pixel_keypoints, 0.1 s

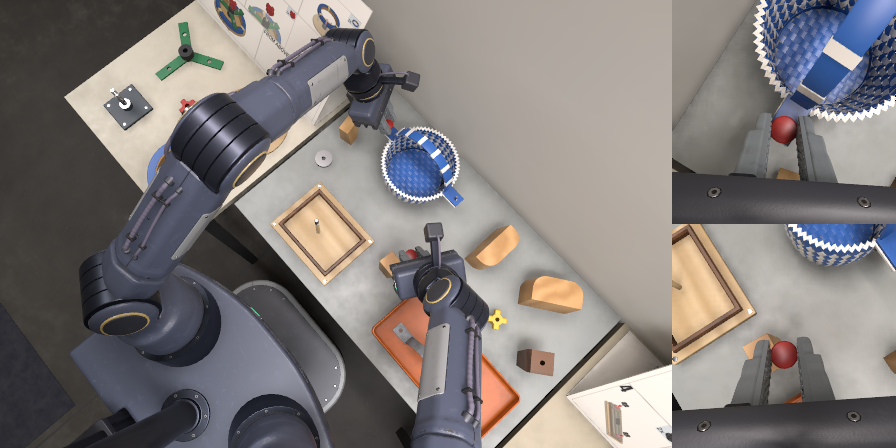R 137 57 868, -12 -26 96, 97 -23 6, 20. L 104 -203 962, 38 34 86, -36 91 -20, 20. Base. Camera 1805, 0 -21 -98

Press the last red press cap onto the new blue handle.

R619553505591522505601518503 L531297501549355503551342499
